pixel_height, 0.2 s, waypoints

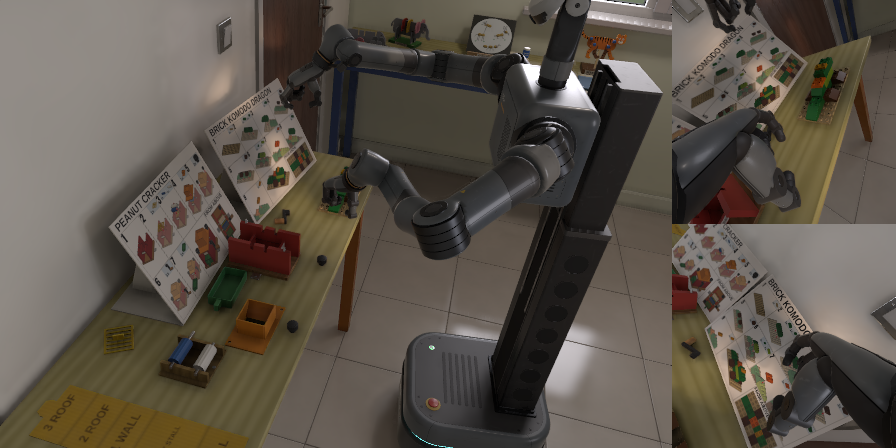R -54 725 1564, 0 100 0, -99 0 -17, 29, tips 18 15 108, 27 77 109, 6 44 75, -13 40 67. L 72 876 1265, -1 100 0, 62 1 -79, 28, tips 17 -16 107, 27 -77 109, 6 -44 75, -13 -40 67. Camera 977, 4 59 81, 100 -7 0

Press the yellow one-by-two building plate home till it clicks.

done
